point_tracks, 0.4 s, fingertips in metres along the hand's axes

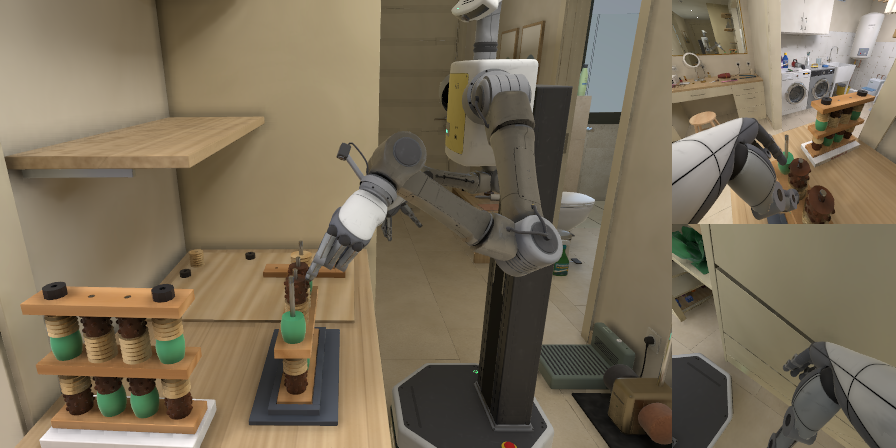R 256 27 1695, 39 88 29, -92 37 12, 104, tips 9 -10 133, 25 112 135, 7 113 135, -11 113 131. L -33 70 752, -52 76 38, 18 -34 92, 23, tips 14 -24 134, 16 -79 135, 7 -48 68, -11 -47 61. Base. Camera 1400, -1 -95 -31
0: (392.2, 201.6, 1.661)
1: (419.0, 224.1, 1.688)
2: (387.9, 236.1, 1.703)
3 thumb: (0.009, -0.010, 0.133)
4 index: (0.025, 0.112, 0.135)
5 middle: (0.007, 0.113, 0.135)
6 ring: (-0.011, 0.113, 0.131)
10: (354.3, 209.2, 0.706)
11: (318.1, 259.5, 0.772)
12: (312.2, 270.5, 0.732)
13 thumb: (0.014, -0.024, 0.134)
14 index: (0.016, -0.079, 0.135)
15 middle: (0.007, -0.048, 0.068)
16 ring: (-0.011, -0.047, 0.061)
base: (0.000, 0.000, 0.000)

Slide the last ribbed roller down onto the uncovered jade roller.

0: (391.8, 201.8, 1.662)
1: (418.6, 224.2, 1.689)
2: (387.6, 236.2, 1.703)
10: (331.3, 168.5, 0.763)
11: (301.4, 217.9, 0.834)
12: (293.1, 225.9, 0.794)
13 thumb: (0.014, -0.023, 0.134)
14 index: (0.016, -0.078, 0.135)
15 middle: (0.007, -0.047, 0.079)
16 ring: (-0.011, -0.044, 0.070)
